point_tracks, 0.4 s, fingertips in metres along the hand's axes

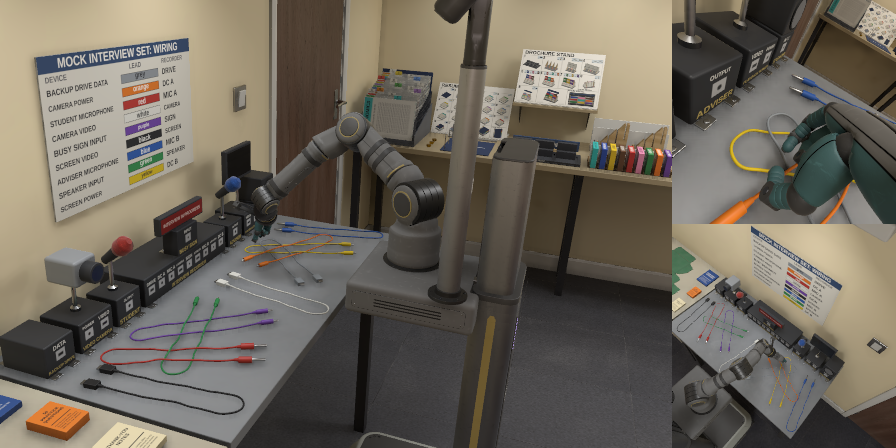R -237 48 1940, -36 82 44, 34 -32 88, 10, tips 14 23 90, 15 55 92, 5 36 63. Base. Camera 806, 4 -93 -36
0: (269.4, 205.8, 1.887)
1: (254.8, 240.5, 1.927)
2: (259.3, 237.1, 1.953)
3 thumb: (0.014, 0.023, 0.090)
4 index: (0.015, 0.055, 0.092)
5 middle: (0.005, 0.036, 0.063)
base: (0.000, 0.000, 0.000)

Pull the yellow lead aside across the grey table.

0: (260.4, 217.5, 1.912)
1: (246.2, 251.5, 1.951)
2: (250.6, 248.0, 1.977)
3 thumb: (0.015, 0.023, 0.090)
4 index: (0.014, 0.056, 0.092)
5 middle: (0.005, 0.036, 0.062)
